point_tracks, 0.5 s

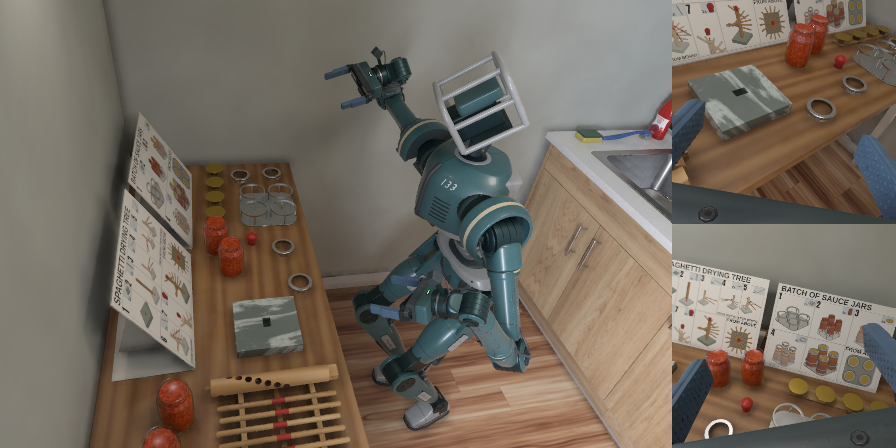R 2 -392 1461, -91 35 -21, -41 -82 40, 110. L 120 166 1179, -86 -8 50, 48 -47 74, 110. Base. Camera 1082, 10 -78 -62
0: (372.4, 77.7, 1.486)
1: (344.9, 105.6, 1.435)
2: (326.9, 73.9, 1.487)
10: (434.0, 301.2, 1.118)
11: (396.1, 277.8, 1.227)
12: (373.9, 309.4, 1.130)
base: (0.000, 0.000, 0.000)

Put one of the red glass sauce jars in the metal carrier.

0: (372.3, 77.7, 1.486)
1: (344.7, 105.6, 1.435)
2: (326.8, 73.9, 1.487)
10: (433.9, 301.1, 1.118)
11: (396.0, 277.8, 1.227)
12: (373.8, 309.3, 1.130)
base: (0.085, 0.037, -0.287)
